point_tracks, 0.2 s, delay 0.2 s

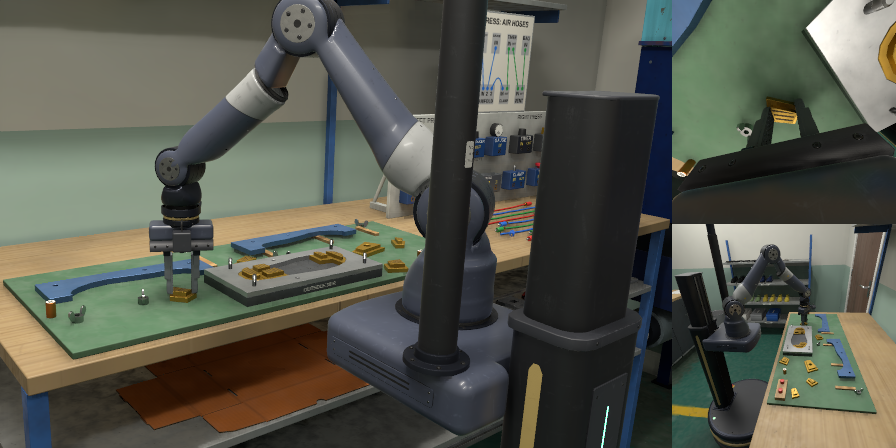R -283 114 1244, -4 97 24, 97 -2 24, 33. Base. Camera 457, 4 -97 -24
0: (180.3, 221.8, 1.215)
1: (166.5, 285.6, 1.238)
2: (195.8, 284.5, 1.251)
base: (0.000, 0.000, 0.000)

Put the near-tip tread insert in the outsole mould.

0: (180.5, 213.9, 1.212)
1: (170.1, 278.0, 1.236)
2: (192.7, 277.1, 1.246)
